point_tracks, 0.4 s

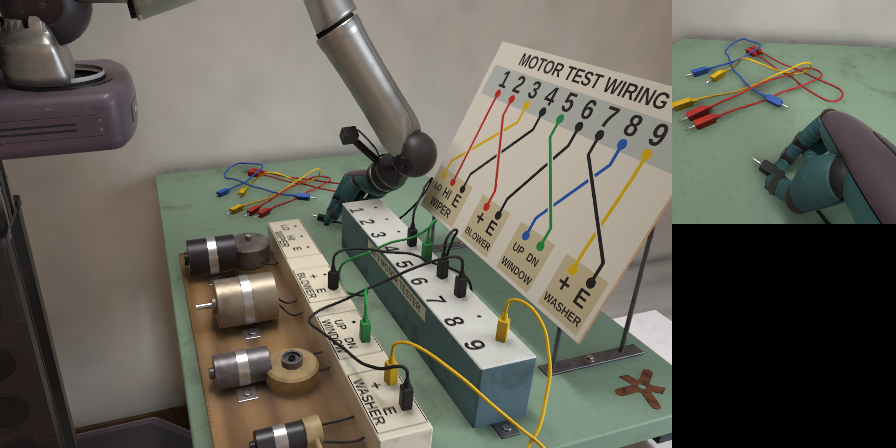R -11 -14 1138, -57 76 32, -7 -43 90, 1, tips 19 34 124, 16 55 125, 7 45 62, -10 43 56, -22 42 51. Base. Camera 489, 0 -90 -43
0: (366.1, 166.2, 1.100)
1: (329.8, 218.0, 1.129)
2: (329.1, 213.4, 1.148)
3: (0.019, 0.034, 0.124)
4: (0.016, 0.055, 0.125)
5: (0.007, 0.045, 0.062)
6: (-0.010, 0.043, 0.056)
7: (-0.022, 0.042, 0.051)
base: (0.000, 0.000, 0.000)

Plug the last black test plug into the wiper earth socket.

0: (361.5, 151.2, 1.087)
1: (327.6, 205.8, 1.117)
2: (326.8, 201.6, 1.135)
3: (0.018, 0.064, 0.111)
4: (0.021, 0.031, 0.113)
6: (-0.010, 0.044, 0.056)
7: (-0.021, 0.041, 0.052)
